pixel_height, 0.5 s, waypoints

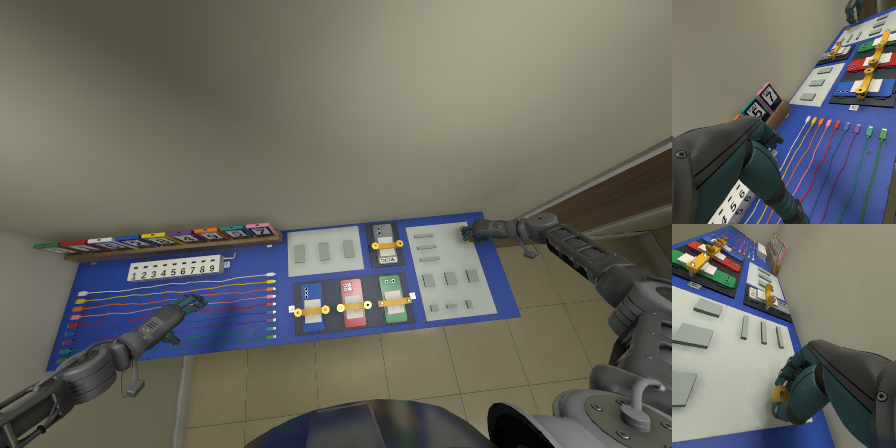R 522 826 261, 0 100 0, -92 0 40, 20, tips 14 27 124, 24 63 126, 6 63 125, -10 41 57. L -423 708 -27, 0 100 0, -44 0 -90, 96, tips 15 12 123, 21 -106 124, 4 -106 125, -13 -107 122. Base. Head -9 69. Camera 864, 0 93 36, 100 0 0

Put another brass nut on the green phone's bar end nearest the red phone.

R464243085499472500485t502513496i499493498m500496498r500501499 L189321155 B500500500 E499500
